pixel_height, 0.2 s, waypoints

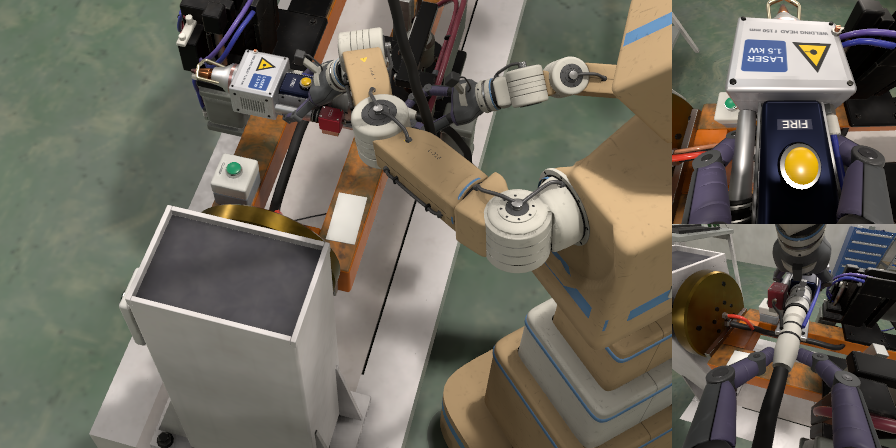R 81 1555 1220, -88 46 11, 9 -6 99, 20, tips 0 -17 145, 0 20 146. L -142 1575 1282, -62 74 26, 29 -9 95, 55, tips 0 39 145, 0 -33 143. Camera 1780, -3 85 53, 100 4 0

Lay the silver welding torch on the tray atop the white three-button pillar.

R408109243500500500485t500528485i500457474 L291090230500500499485t500470492i500539487
